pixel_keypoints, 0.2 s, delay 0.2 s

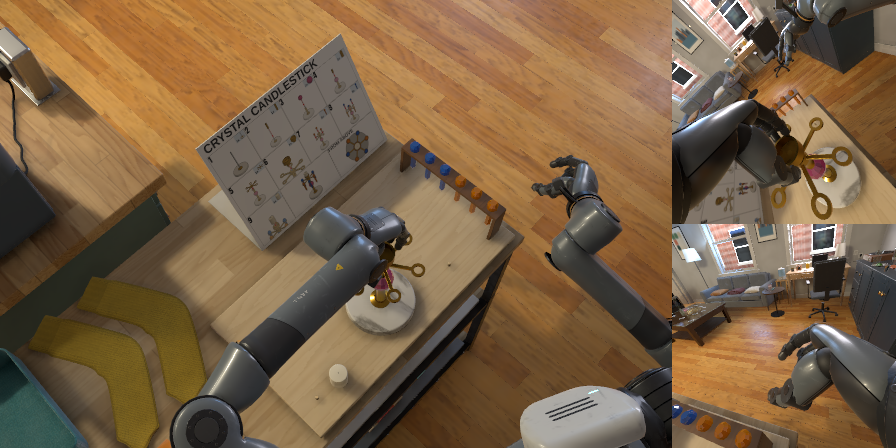R 429 -94 1407, -45 -10 89, 72 -63 30, 29, tips 17 15 124, 26 78 125, 6 43 74, -13 41 66. L 87 52 1290, 4 47 88, -71 64 -31, 50, tips 17 -12 123, 26 -79 125, 6 -78 125, -13 -41 60. Camera 2229, -4 -47 -88

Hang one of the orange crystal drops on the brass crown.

R756433500701441500718416501t500500500i500500500m500500500r500500499 L546495501544565497547518504t500498500i500500499m500500500r500500506
